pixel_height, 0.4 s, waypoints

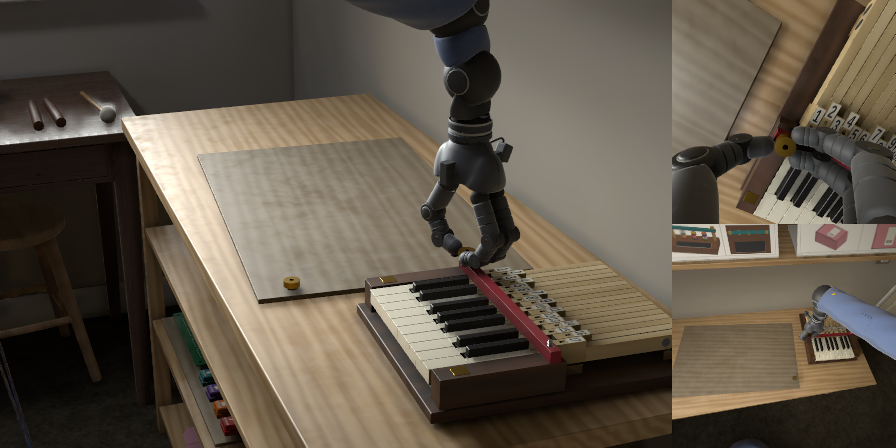R 178 637 1459, 0 100 0, 63 0 -77, 18, tips 0 -23 159, 15 18 161, -15 17 160. Base. Camera 714, 0 37 93, 100 1 0

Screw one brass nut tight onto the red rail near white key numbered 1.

R464256077500519500482t500510495i500491495m500493497 B500500500
